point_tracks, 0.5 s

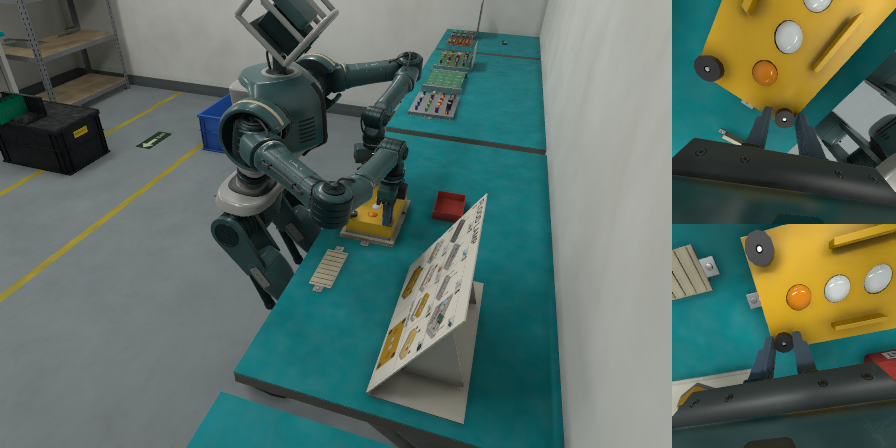R 144 -16 1337, -1 82 57, 31 -54 78, 24. L 110 -138 1511, -3 82 56, -99 3 -10, 34. Base. Camera 826, 2 -82 -57
0: (389.7, 180.0, 1.268)
1: (384.7, 221.6, 1.319)
2: (388.3, 213.2, 1.354)
10: (372.4, 144.7, 1.443)
11: (361.4, 179.7, 1.509)
12: (378.1, 179.3, 1.514)
base: (0.000, 0.000, 0.000)

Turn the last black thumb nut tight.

0: (389.8, 180.1, 1.268)
1: (379.5, 218.1, 1.333)
2: (393.4, 217.0, 1.339)
10: (372.1, 144.4, 1.444)
11: (364.8, 182.5, 1.493)
12: (374.2, 176.1, 1.529)
base: (0.000, 0.000, -0.001)
